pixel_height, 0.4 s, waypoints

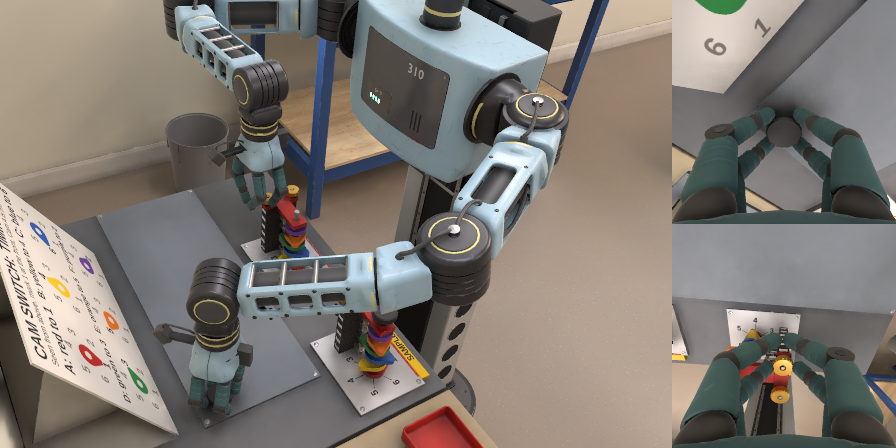R -70 743 914, 0 100 0, -60 0 80, 1, tips 19 -10 129, 19 7 129, -19 17 131, -19 -20 131. L -97 859 588, 0 100 0, 22 0 98, 18, tips 19 17 131, 19 -17 132, -19 -18 131, -19 18 131. Camera 887, 6 65 75, 100 -9 0

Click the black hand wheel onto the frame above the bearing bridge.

R241168184500501500529t500487502i500516503m500507500r500496500 L218393027500500500482t500485493i500524488m500524488r500477489
